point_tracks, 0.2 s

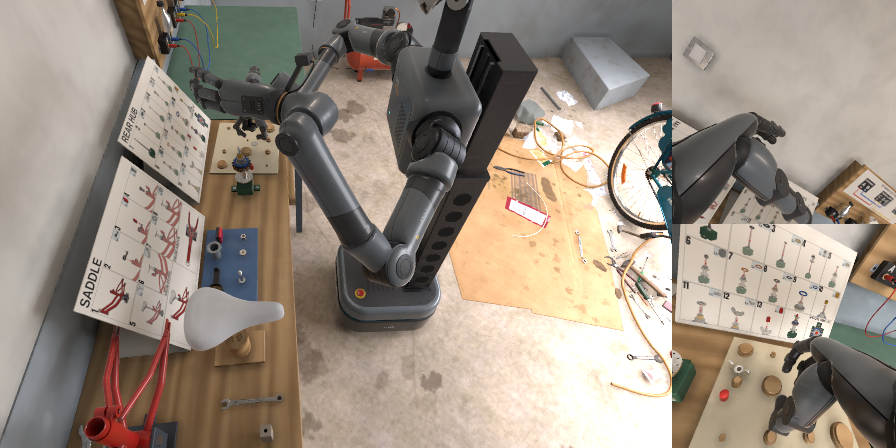R -289 -297 1311, -11 78 62, -95 -27 17, 19, tips 18 23 107, 26 73 108, 6 44 75, -13 40 67. L -218 -298 755, -45 -62 64, 89 -26 38, 96, tips 17 13 122, 29 -106 123, 6 -107 125, -18 -107 121. Base. Camera 1754, 7 -61 -79
0: (250.3, 103.1, 1.237)
1: (256.5, 138.3, 1.308)
2: (246.3, 135.7, 1.314)
3: (0.018, 0.023, 0.107)
4: (0.026, 0.073, 0.108)
5: (0.006, 0.044, 0.075)
6: (-0.013, 0.040, 0.067)
10: (243.4, 98.0, 0.679)
11: (253.5, 70.2, 0.778)
12: (195.3, 76.5, 0.733)
13: (0.017, 0.013, 0.122)
14: (0.029, -0.106, 0.123)
15: (0.006, -0.107, 0.125)
16: (-0.018, -0.107, 0.121)
base: (0.000, 0.000, 0.000)

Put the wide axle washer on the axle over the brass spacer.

0: (249.8, 103.8, 1.267)
1: (256.4, 136.6, 1.346)
2: (248.0, 134.9, 1.349)
3: (0.018, 0.024, 0.106)
4: (0.026, 0.067, 0.107)
5: (0.006, 0.043, 0.073)
6: (-0.013, 0.041, 0.065)
10: (243.4, 98.0, 0.679)
11: (253.6, 70.2, 0.778)
12: (195.4, 76.5, 0.733)
